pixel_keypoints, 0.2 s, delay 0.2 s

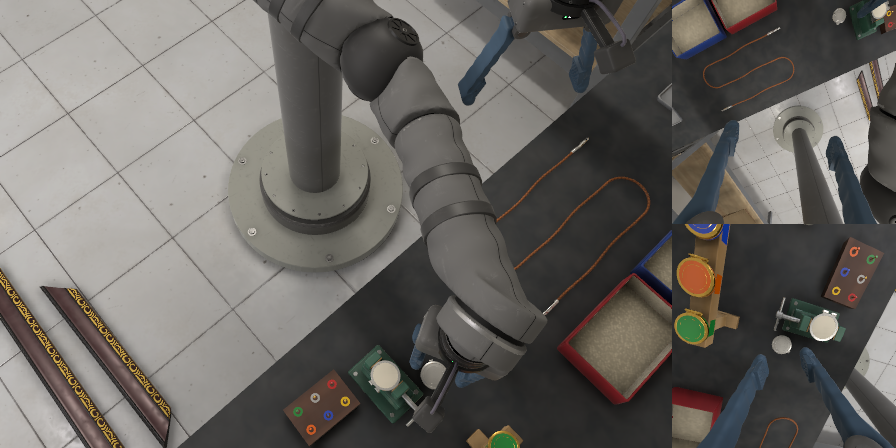R 140 185 784, -2 39 92, -93 -35 13, 47. L 227 -170 720, -1 40 92, -99 12 -6, 124. Camera 880, 1 -40 -92

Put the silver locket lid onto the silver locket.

R618693564624735553579702556 L719183500627300500742281500
